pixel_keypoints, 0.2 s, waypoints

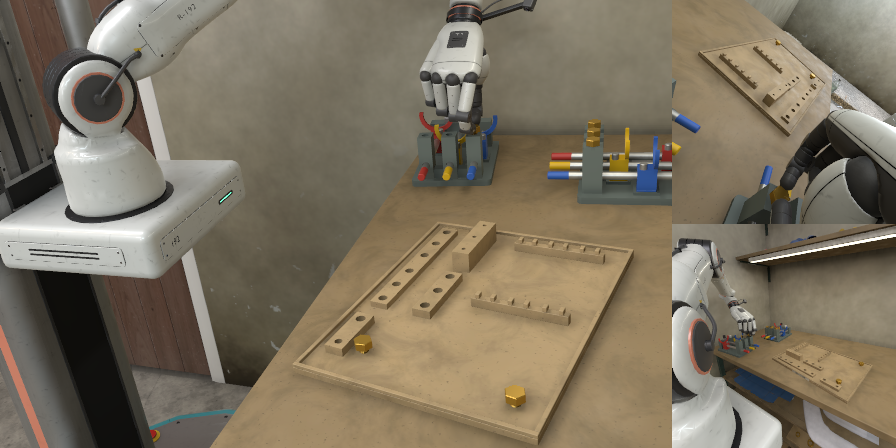R 248 -171 1322, 13 90 41, -39 43 -81, 4, tips 24 47 154, 25 83 158, 9 62 90, -14 59 81, -31 59 74. Base. Camera 541, -13 -90 -42

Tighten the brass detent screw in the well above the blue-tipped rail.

R631266500636359498632364502t503522489i505478485m500501499r500502498l500500499 B500500500
